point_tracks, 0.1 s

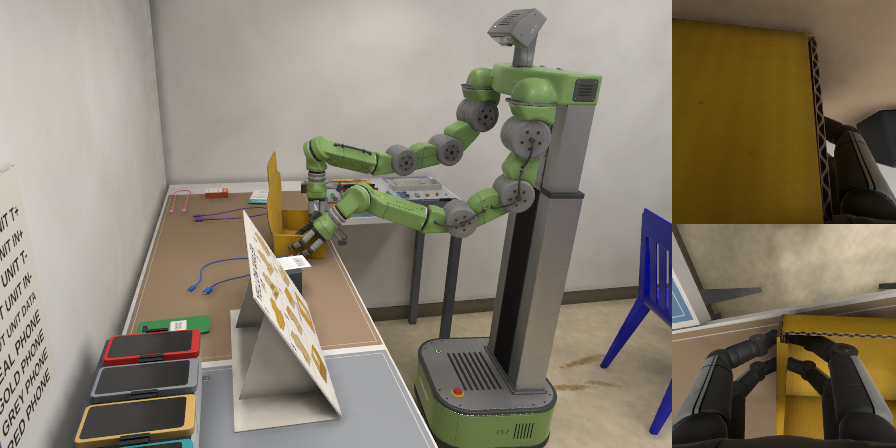R -69 -11 1785, -3 92 38, 6 38 -92, 4, tips 19 -10 142, 18 10 143, -18 8 142, -18 -12 143. L -124 76 1574, -77 61 17, 8 36 -93, 9, tips 18 13 145, 18 -12 145, -18 -12 144, -18 12 145. Base. Camera 1464, 3 -93 -35
0: (315.7, 187.0, 1.739)
1: (315.2, 218.6, 1.796)
2: (315.3, 221.2, 1.774)
3: (0.019, -0.010, 0.142)
4: (0.018, 0.010, 0.143)
5: (-0.018, 0.008, 0.142)
6: (-0.018, -0.012, 0.143)
10: (324.8, 223.8, 1.554)
11: (294.7, 249.7, 1.560)
12: (294.7, 245.9, 1.587)
13: (0.018, 0.013, 0.145)
14: (0.018, -0.012, 0.145)
15: (-0.018, -0.012, 0.144)
16: (-0.018, 0.012, 0.145)
base: (0.000, 0.000, 0.000)

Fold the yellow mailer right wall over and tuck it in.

0: (315.2, 187.4, 1.739)
1: (314.6, 219.1, 1.794)
2: (314.8, 221.3, 1.775)
3: (0.019, -0.001, 0.138)
4: (0.018, -0.013, 0.131)
5: (-0.018, -0.010, 0.133)
6: (-0.018, 0.016, 0.125)
10: (325.2, 230.8, 1.561)
11: (294.2, 255.1, 1.568)
12: (294.2, 251.8, 1.591)
13: (0.018, 0.011, 0.145)
14: (0.018, -0.011, 0.145)
15: (-0.018, -0.010, 0.145)
16: (-0.018, 0.009, 0.145)
